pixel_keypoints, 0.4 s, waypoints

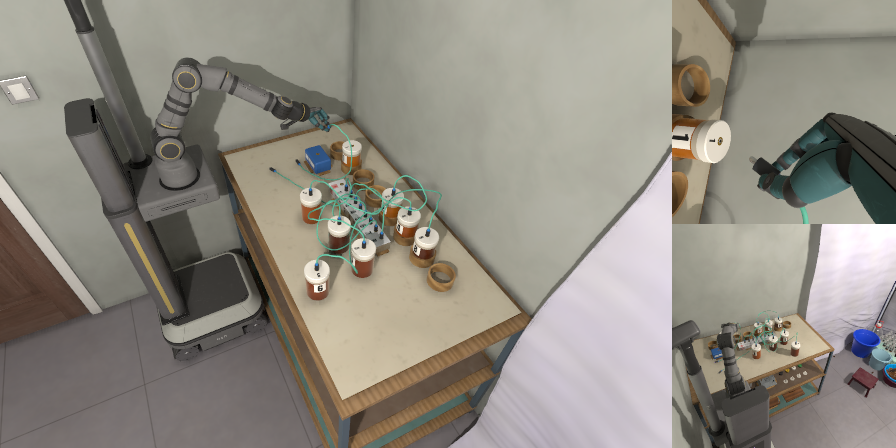R -30 -368 1602, 68 59 44, 35 -78 52, 3, tips 17 27 104, 13 47 106, 5 38 53. Base. Camera 1187, 0 -68 -73

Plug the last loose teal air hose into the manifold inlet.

R479369550501402534502400531t500523490i505475489m500499500
